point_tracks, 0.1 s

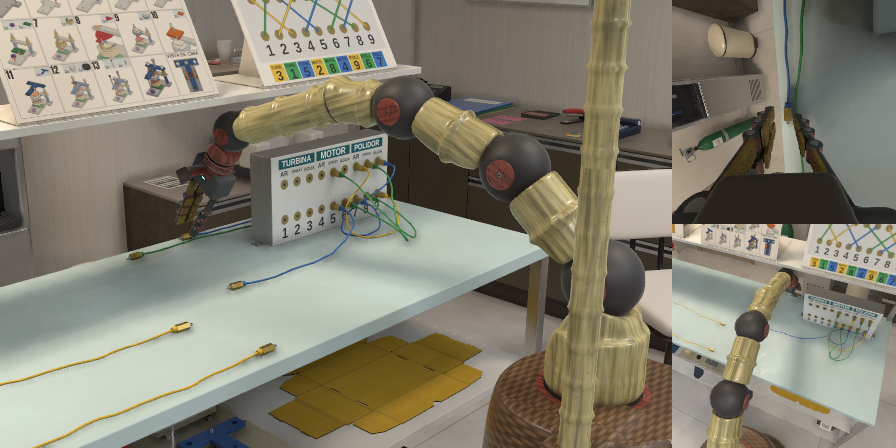R -321 -5 1986, -41 66 63, 57 73 -38, 28. Base. Camera 1467, 0 -95 -30
0: (207.4, 183.6, 1.910)
1: (184.5, 212.8, 1.996)
2: (195.5, 228.5, 1.977)
base: (0.000, 0.000, 0.000)

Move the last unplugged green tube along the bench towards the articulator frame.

0: (206.7, 184.0, 1.909)
1: (183.8, 213.1, 1.994)
2: (194.8, 228.9, 1.975)
